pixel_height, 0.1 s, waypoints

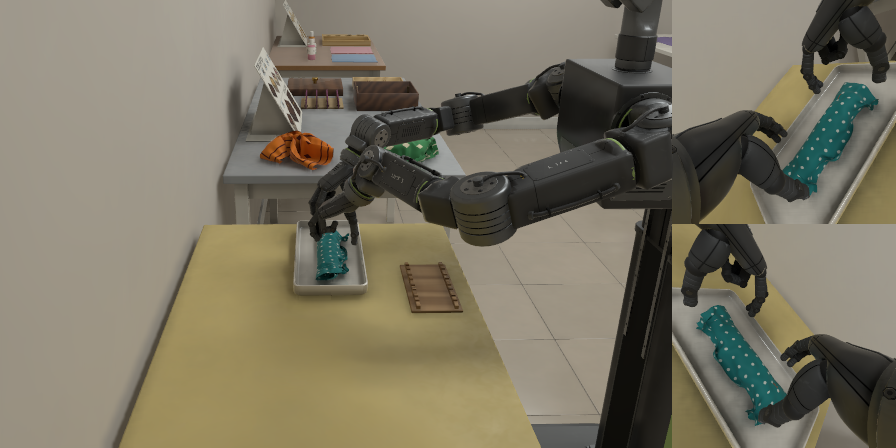R 0 580 1426, 3 100 -6, -93 0 -37, 66, tips 13 0 104, 20 79 105, 6 78 105, -9 34 55, -18 33 50. L 3 579 1294, 2 100 7, 95 0 -31, 66, tips 12 0 105, 20 -79 105, 6 -79 105, -8 -34 55, -18 -32 50. Base. Camera 663, 0 39 92, 100 -1 0

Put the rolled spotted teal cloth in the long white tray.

R346186132500498500499t500501500i500499500m500500500r500500499l500500500 L349224132500500499499t500500500i500501500m500500500r500500499l500500500 B500499500
